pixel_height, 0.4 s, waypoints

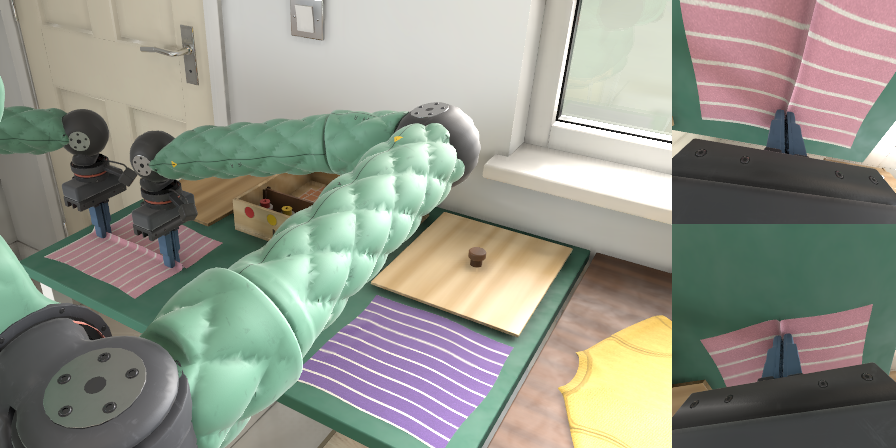R -305 658 1020, 0 100 0, -54 0 -84, 2. L -466 658 1126, 0 100 0, -54 0 -84, 2. Base. Camera 671, 0 50 87, 100 0 0

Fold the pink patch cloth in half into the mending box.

R169249034500500500499 L100220034500500500502 B500500500
